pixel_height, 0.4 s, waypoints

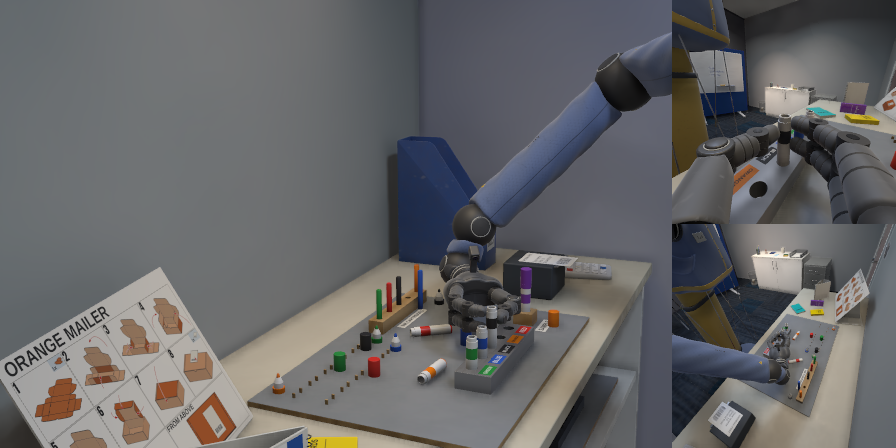R 255 513 1452, 7 4 -100, -100 3 -7, 12, tips 0 -17 176, 15 18 178, -15 18 178. Base. Camera 603, -1 23 97, 100 3 0

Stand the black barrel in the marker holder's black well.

R489320082501500500488t500506498i500495498m500496499 B500501500
